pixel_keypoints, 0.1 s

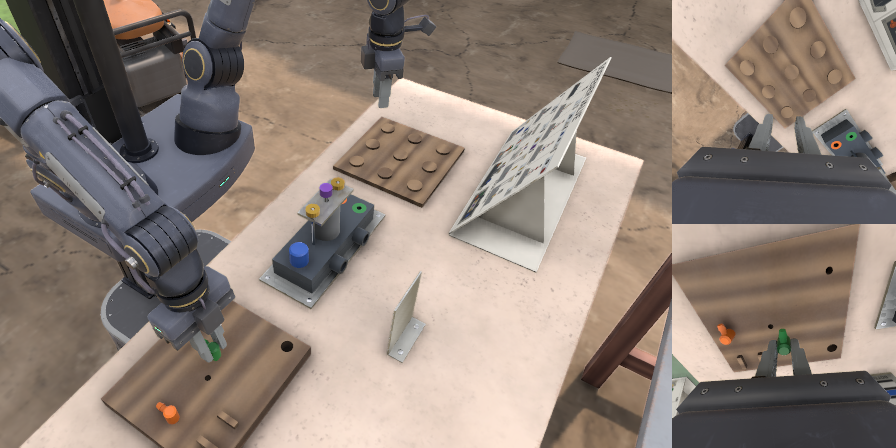R -189 188 797, 13 74 65, 61 -58 54, 18. L 95 -271 1110, -1 68 73, 22 72 -66, 31. Base. Camera 806, 1 -68 -73

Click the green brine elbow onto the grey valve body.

R380559522393649522408633513 L548231500 B500500500
